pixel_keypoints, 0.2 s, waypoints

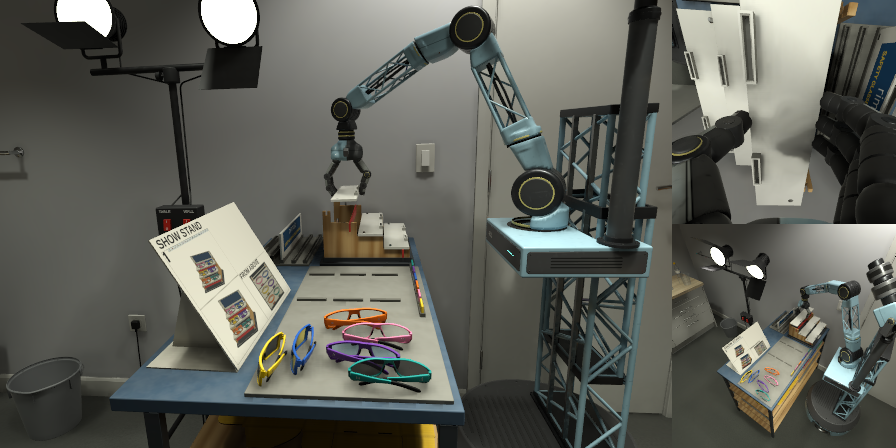R 42 -125 1513, 3 98 21, -99 1 11, 77, tips 0 -51 176, 30 49 178, 0 49 178, -30 49 178. Base. Camera 452, -3 -98 -22

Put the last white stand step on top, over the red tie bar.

R510409526522458527500457526t500531494i500483498m500483498r500483498 B500500500
